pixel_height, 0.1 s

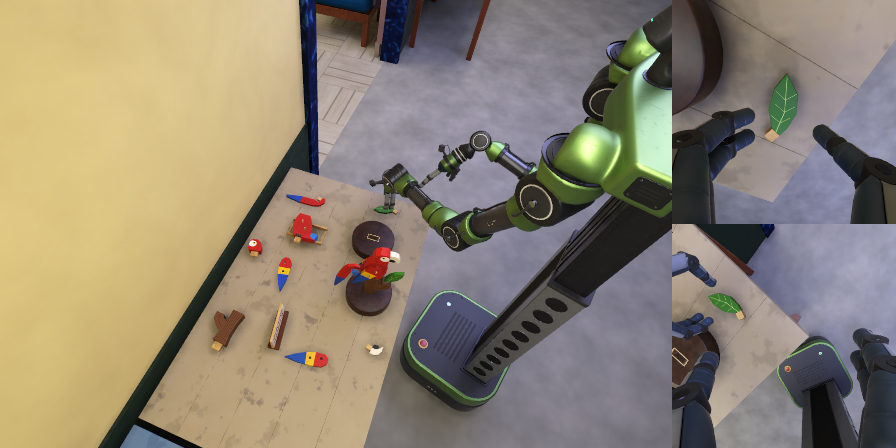R 426 1178 1050, -22 97 11, 88 15 46, 126, tips 0 -75 146, 12 74 147, -12 74 147. L 243 1292 1041, 0 100 1, -3 -1 100, 56, tips 0 37 145, 12 -36 147, -12 -36 147. Base. Camera 1366, 2 82 58, 100 -2 0

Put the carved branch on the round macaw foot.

R435179188i500500500m500500500 L386199076499501500502t500500500i500499500m500499500
